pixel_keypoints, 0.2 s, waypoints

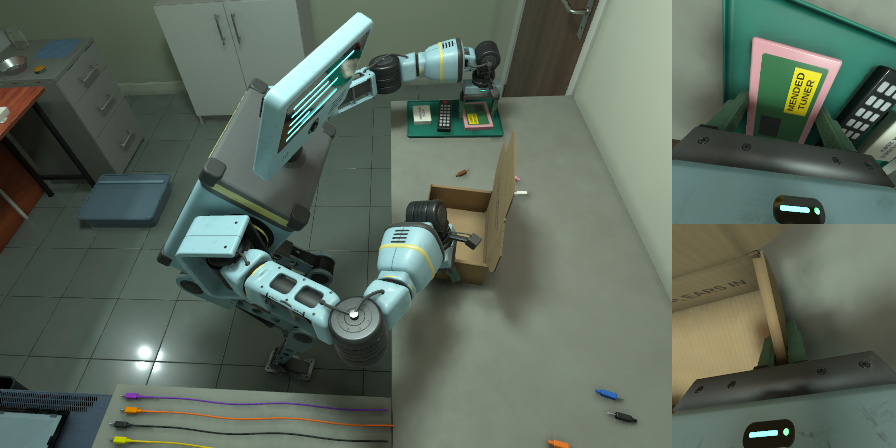R 291 121 1045, 46 66 59, -27 74 -62, 10. L 476 -374 1452, 9 64 76, -99 2 10, 91. Base. Camera 927, -9 -64 -76

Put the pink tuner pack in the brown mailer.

R602527502619558511616589492 L644288500623336500654334500 B499500500
